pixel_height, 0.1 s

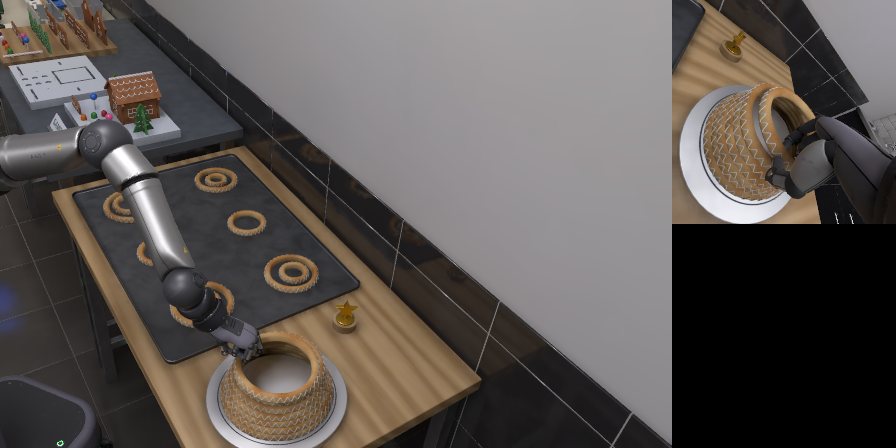R -101 917 783, 0 100 0, 100 0 -10, 5, tips 16 26 91, 15 49 92, 6 38 53, -9 36 47. Base. Camera 1022, 5 60 80, 100 -9 0

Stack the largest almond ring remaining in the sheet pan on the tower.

R242354103500508500495t500508497i502490493m500499501r500500500 B500500500
